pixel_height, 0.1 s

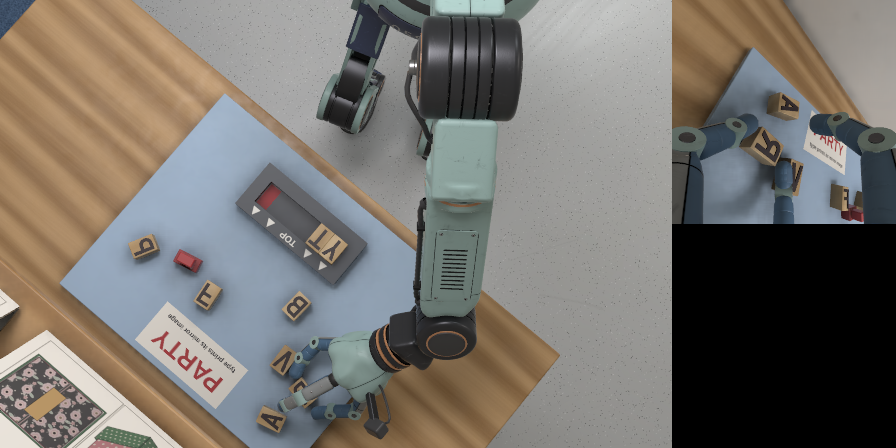R -50 1332 -79, -72 57 -40, -67 -40 63, 54, tips 0 -35 146, 30 18 146, -30 17 146. Base. Camera 1386, 0 99 12, 100 0 0

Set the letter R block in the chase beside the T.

R301395049500500500491t500505500i496498500m504498500
